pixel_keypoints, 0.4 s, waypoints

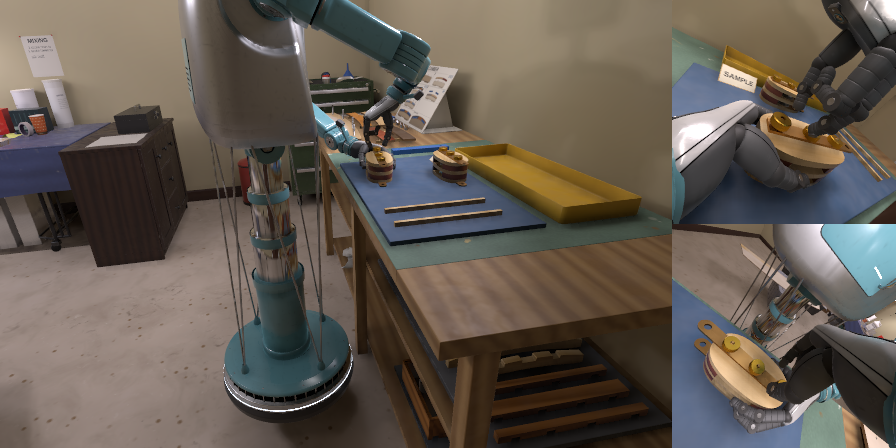R 127 -250 1252, 4 91 42, -100 8 -6, 17, tips 15 24 124, 15 70 126, 6 43 74. L 131 -183 1269, 12 67 -73, -99 4 -13, 71, tips 15 -3 124, 22 -91 125, 5 -88 125. Base. Camera 1266, -5 -91 -41

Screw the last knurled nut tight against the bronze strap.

R539324524545381529532384516t499500500i500500500m500500500 L534381499529412500553412499t505485500i499511500m498502500 B500500500
